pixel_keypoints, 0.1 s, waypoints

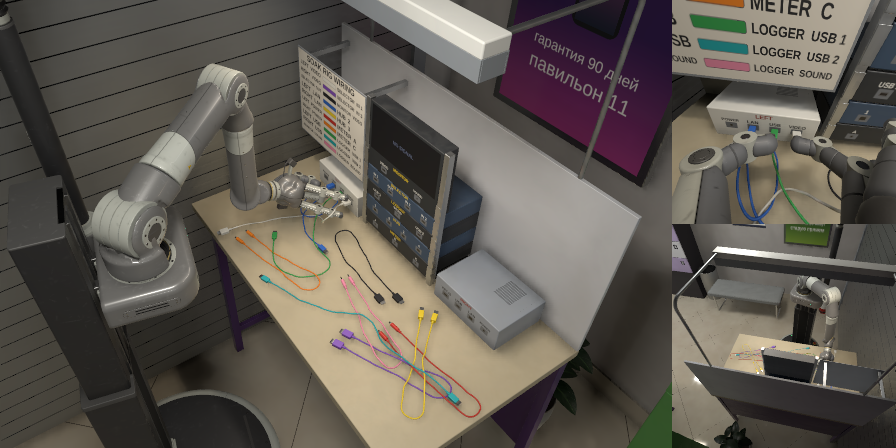R -44 -118 1902, 78 -11 61, 57 52 -64, 15, tips 0 -20 158, 30 124 157, 0 18 160, -30 123 158. Camera 1338, 0 -73 -69

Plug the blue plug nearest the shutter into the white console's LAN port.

R461457459487448464492453468t500500500i500501500m500500500r500503497
